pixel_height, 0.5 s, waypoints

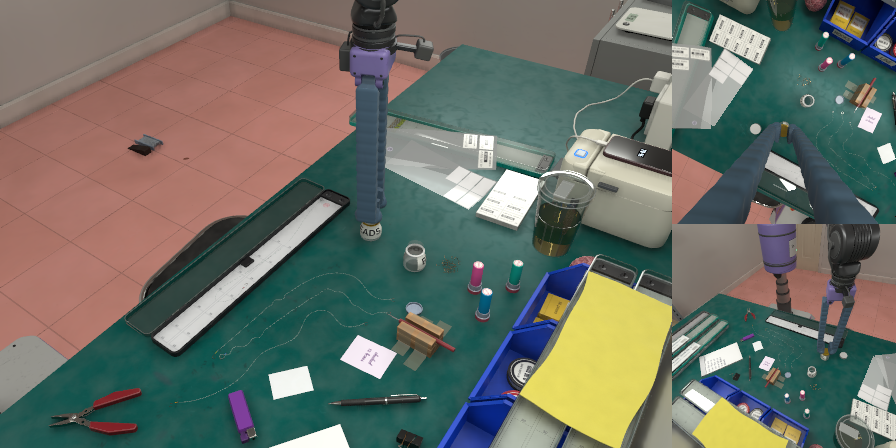R 43 688 850, 0 100 0, -26 0 -97, 17. Camera 767, -2 65 76, 100 3 0

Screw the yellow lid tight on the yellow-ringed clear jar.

R370206070500500500499
